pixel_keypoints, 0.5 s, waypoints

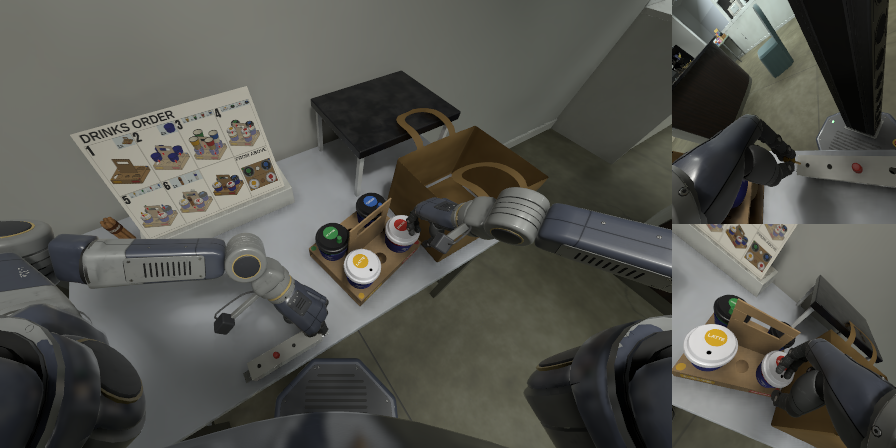R 199 28 606, 0 56 83, -48 -73 49, 24, tips 15 27 124, 24 66 126, 6 66 125, -10 40 66, -22 39 60. L -63 230 571, 0 56 83, -86 -42 28, 3, tips 14 -35 125, 24 -50 126, 6 -55 125, -10 -41 59, -22 -41 53. Base. Head 0 56. Camera 720, 0 -56 -83

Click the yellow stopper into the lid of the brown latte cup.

R600469500588525503578508497t500500500m500500500r500500500l500500500 L493571420491603433497609436t504489497i499500499m500504498r500498498l500499499 B501499500
